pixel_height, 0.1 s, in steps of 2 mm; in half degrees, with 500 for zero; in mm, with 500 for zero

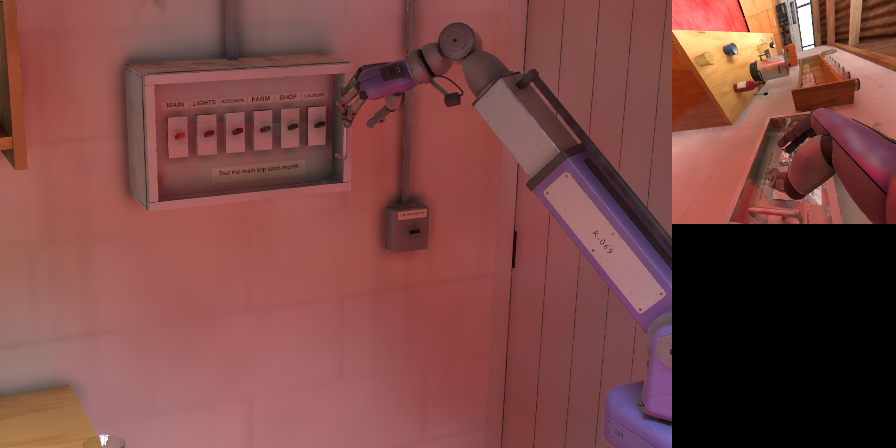R 49 403 2005, -37 78 50, -90 -17 -40, 33, tips 15 24 122, 21 72 123, 4 72 123, -12 72 120, -28 74 108. Camera 1864, 0 29 96, 100 -1 0

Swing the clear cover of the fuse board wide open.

R360118727514500491500t500500500i500500500m500500500l500500500
